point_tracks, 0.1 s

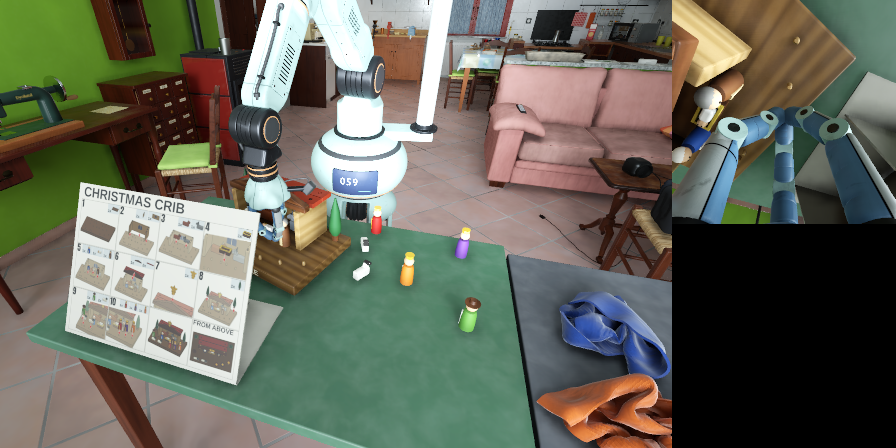R -142 21 788, 3 80 59, -45 54 -71, 0, tips 0 -7 148, 6 4 148, -7 4 147. Base. Camera 559, 0 -84 -54
0: (265.3, 187.0, 0.717)
1: (275.5, 230.0, 0.795)
2: (270.5, 234.8, 0.781)
3: (0.000, -0.007, 0.148)
4: (0.006, 0.004, 0.148)
5: (-0.007, 0.004, 0.147)
base: (0.000, 0.000, 0.000)

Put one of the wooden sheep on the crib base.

0: (268.3, 184.9, 0.707)
1: (279.9, 227.1, 0.790)
2: (271.7, 235.1, 0.767)
3: (0.000, -0.019, 0.147)
4: (0.016, 0.010, 0.147)
5: (-0.016, 0.009, 0.146)
